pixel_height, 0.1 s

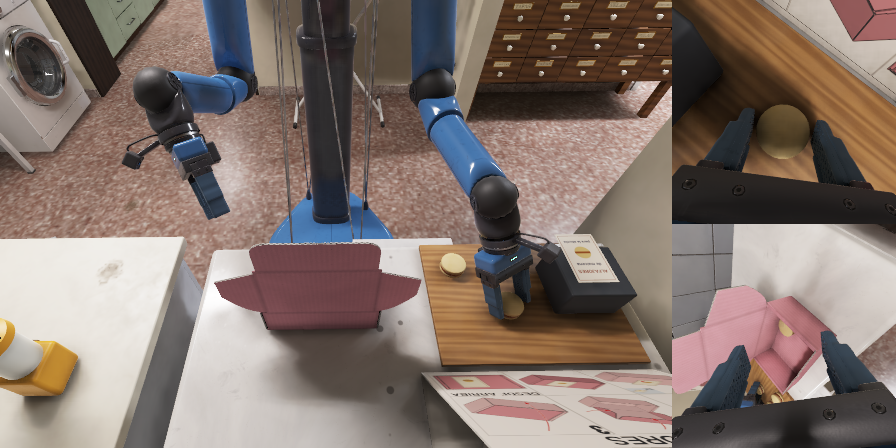R -221 479 427, 38 71 -59, -45 70 55, 75. L 336 640 323, 27 82 -50, -87 0 -49, 60. Base. Camera 673, -1 77 63, 100 1 0

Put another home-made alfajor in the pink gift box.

R215209195 L509302033500500500487 B500500500
